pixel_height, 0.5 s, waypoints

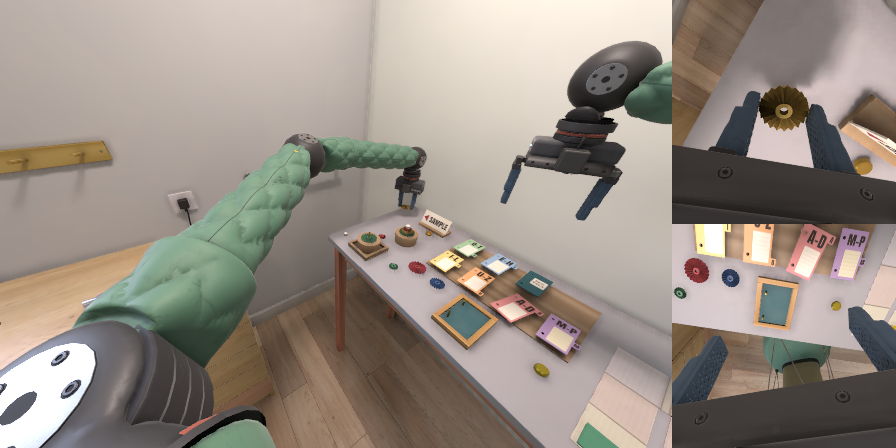R 407 210 395, 0 100 0, 82 0 -57, 110. L 309 470 884, 0 100 0, 82 0 -57, 43. Camera 523, 0 54 84, 100 1 0

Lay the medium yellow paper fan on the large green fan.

R541203313500500500500 L398202099499495500497
